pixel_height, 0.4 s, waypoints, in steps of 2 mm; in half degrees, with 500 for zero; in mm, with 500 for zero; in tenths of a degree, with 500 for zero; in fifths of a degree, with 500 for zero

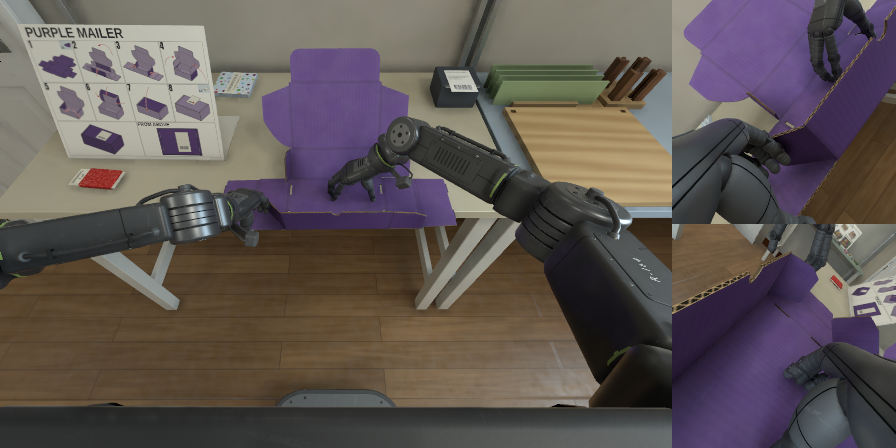R 41 541 448, -1 100 1, -100 -1 5, 81, tips 12 -8 104, 17 87 105, 2 89 104, -11 90 102, -24 88 86. L -163 502 350, 2 99 10, -27 10 -96, 50, tips 13 -8 104, 18 -70 105, 3 -71 105, -10 -71 102, -23 -73 92. Base. Head 0 55. Camera 1373, 0 82 57, 100 0 0

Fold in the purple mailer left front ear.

R353199413499500498499t500499500i500500500m502500501r500500500l500500500 L283216435505493499501t500500500i500499500m500500500r500499500l500500500 B501500500
